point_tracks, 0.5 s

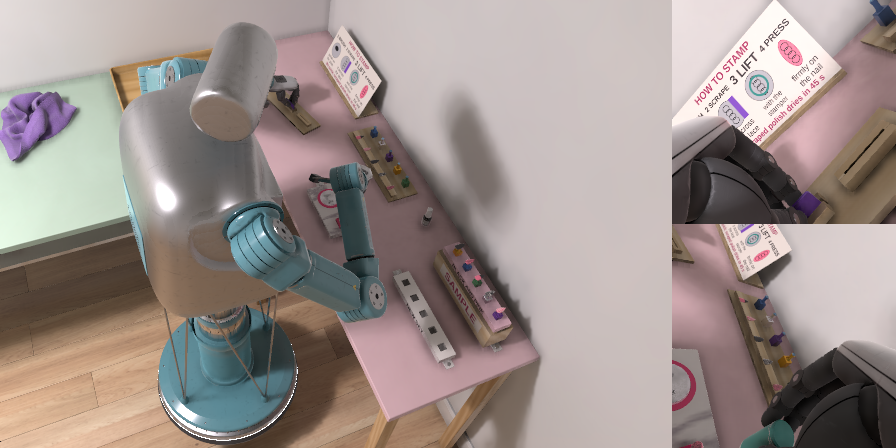R 53 -75 1629, -4 56 83, 48 -71 51, 14, tips 16 31 124, 24 59 125, 7 60 126. L -148 -394 1991, 8 44 89, -84 51 -18, 0, tips 15 -41 124, 21 -53 125, 4 -52 125. Base. Camera 2213, 9 -59 -80
0: (358.4, 165.8, 1.530)
1: (352.0, 199.1, 1.620)
2: (357.9, 190.4, 1.638)
3: (0.016, 0.031, 0.124)
4: (0.024, 0.059, 0.125)
5: (0.007, 0.060, 0.126)
10: (283.5, 77.4, 1.884)
11: (286.6, 103.0, 1.990)
12: (291.9, 100.1, 1.993)
13: (0.015, -0.041, 0.124)
14: (0.021, -0.053, 0.125)
15: (0.004, -0.052, 0.125)
base: (0.000, 0.000, 0.000)

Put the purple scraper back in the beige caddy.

0: (361.6, 167.6, 1.524)
1: (354.0, 195.7, 1.624)
2: (357.7, 190.3, 1.633)
3: (0.017, 0.049, 0.118)
4: (0.022, 0.050, 0.122)
5: (0.006, 0.050, 0.122)
10: (283.2, 77.8, 1.885)
11: (286.6, 103.3, 1.990)
12: (291.9, 100.3, 1.994)
13: (0.014, -0.040, 0.124)
14: (0.021, -0.054, 0.126)
